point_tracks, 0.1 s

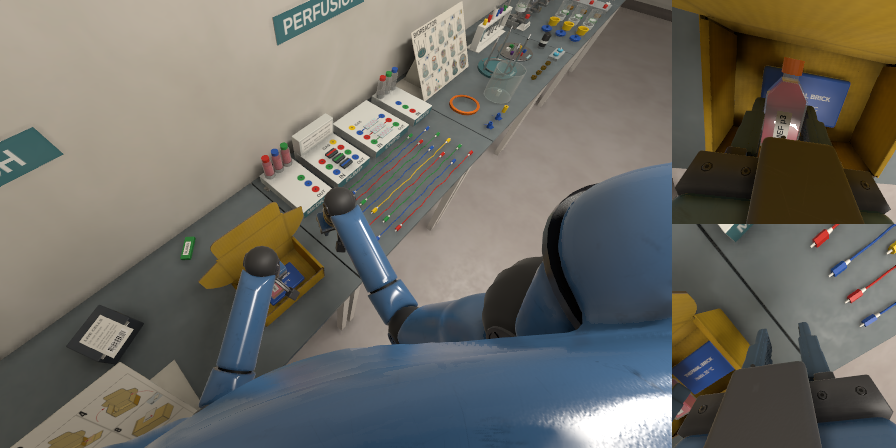R -11 15 884, -9 29 95, 94 -28 17, 34. L -193 175 839, -12 40 91, 73 -59 35, 44. Base. Camera 1668, 0 -51 -86
0: (334.8, 215.6, 0.770)
1: (323.2, 230.4, 0.879)
2: (339.7, 225.4, 0.889)
10: (265.5, 272.7, 0.730)
11: (278.2, 275.3, 0.850)
12: (260.7, 289.7, 0.827)
base: (0.000, 0.000, 0.000)

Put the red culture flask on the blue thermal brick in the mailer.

0: (334.7, 215.6, 0.770)
1: (323.1, 230.4, 0.879)
2: (339.6, 225.4, 0.889)
10: (267.4, 276.8, 0.751)
11: (279.1, 279.1, 0.871)
12: (263.2, 292.3, 0.850)
